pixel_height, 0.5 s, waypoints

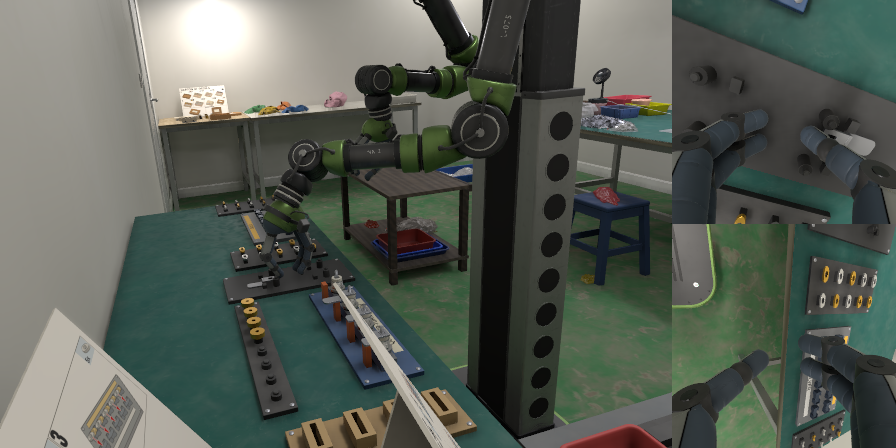R 52 290 1297, -42 88 -22, -78 -48 -40, 26, tips 0 -22 145, 12 21 147, -12 21 147. L -127 426 998, 0 100 0, -84 0 -54, 28, tips 0 23 145, 12 -22 147, -12 -22 147. Base. Camera 450, -2 31 95, 100 6 0

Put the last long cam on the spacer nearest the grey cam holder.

R361171160500500500499i500500500m500500500 L281272017500500500501t500500500i500500500m500499500 B500500500
